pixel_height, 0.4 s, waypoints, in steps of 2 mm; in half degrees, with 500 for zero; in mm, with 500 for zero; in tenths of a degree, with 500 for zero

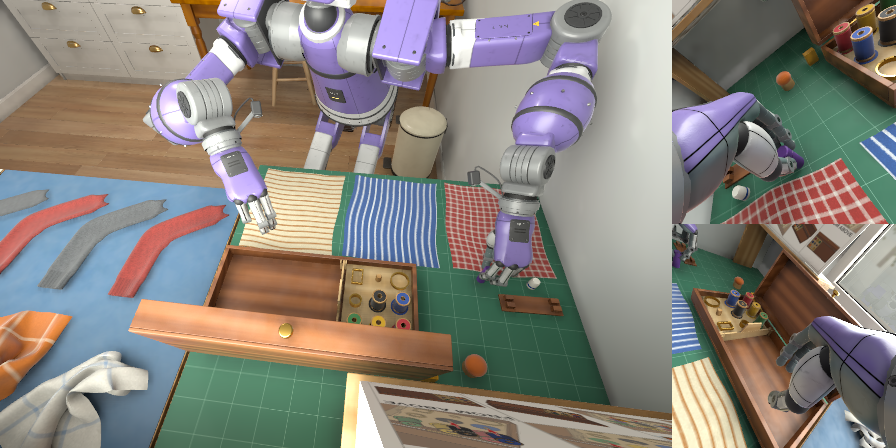R -143 476 362, 8 99 -15, 48 -17 -86, 35, tips 15 22 124, 23 72 126, 6 72 125, -10 40 66. L 311 577 299, 0 100 -4, 11 4 99, 9, tips 15 -34 124, 24 -58 125, 6 -59 125, -10 -41 61. Base. Camera 1379, 0 81 59, 100 0 0

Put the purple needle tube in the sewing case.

R261216452500500500499t500500500i500500500m500499500r500500500 L490266409500500500491t502483494i498510496m500509496r500500497 B500500500
